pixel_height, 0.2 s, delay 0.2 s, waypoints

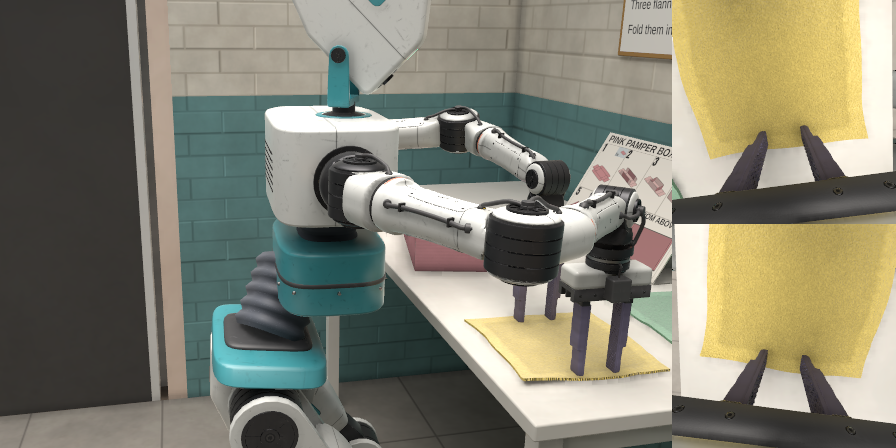R 418 518 1036, 0 100 0, 98 0 20, 51. L 377 519 1244, 0 100 0, -98 0 -20, 52. Base. Camera 536, 0 27 96, 100 -1 0

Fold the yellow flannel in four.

R594366013501500500500 L534314014500500500500 B500500500
